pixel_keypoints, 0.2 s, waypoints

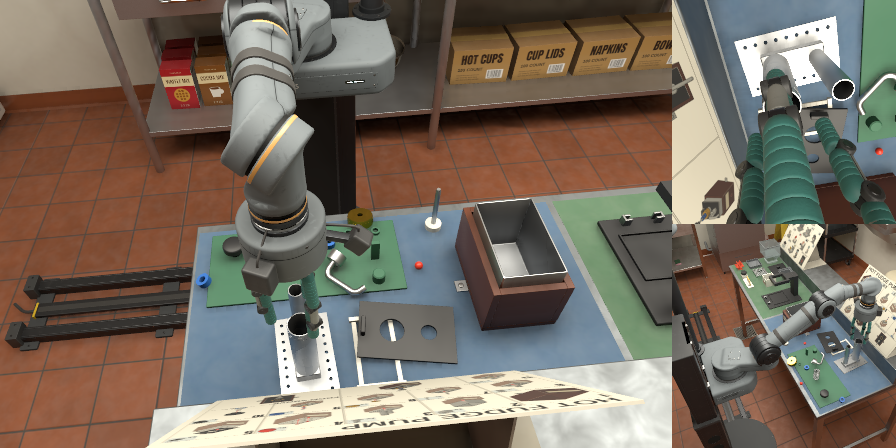R -55 122 709, 4 66 75, -63 -57 53, 58. Base. Camera 1571, -3 -66 -75

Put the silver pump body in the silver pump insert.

R455569529480672526447617525 B500500500
